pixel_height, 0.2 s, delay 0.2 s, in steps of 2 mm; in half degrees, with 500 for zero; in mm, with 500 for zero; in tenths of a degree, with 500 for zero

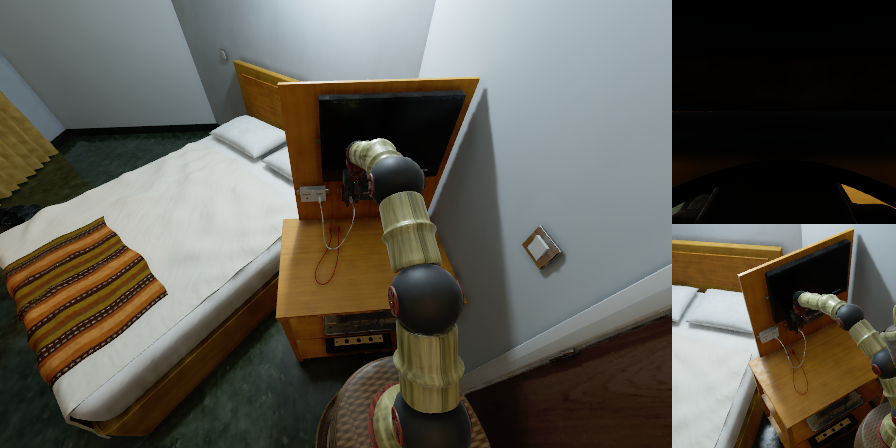R 72 781 824, -2 98 18, 99 0 13, 30. Base. Camera 1741, 0 75 66, 100 0 0

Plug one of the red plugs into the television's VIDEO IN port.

R351198485500500500500 B500500500
